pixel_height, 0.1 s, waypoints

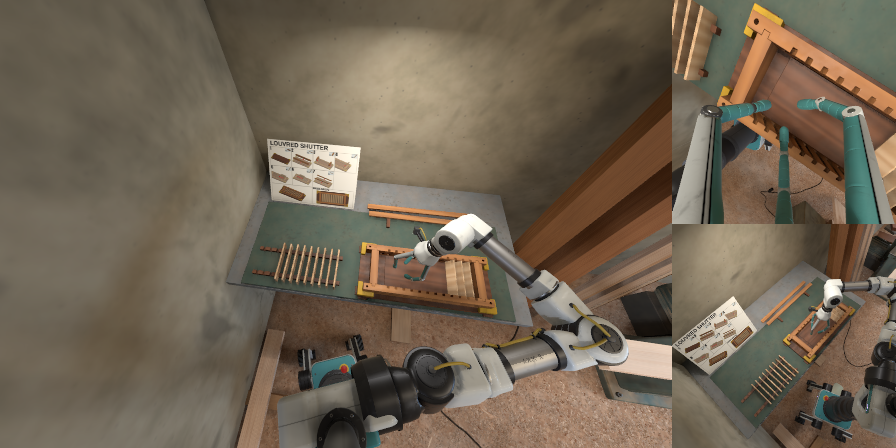R 251 879 320, -26 96 4, 96 26 -13, 46, tips 0 -29 200, 25 15 200, -26 15 199. Base. Camera 996, -1 86 51, 100 1 0

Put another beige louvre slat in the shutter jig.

R372264117499501492501t500500500i500500500m500500500 B500500500
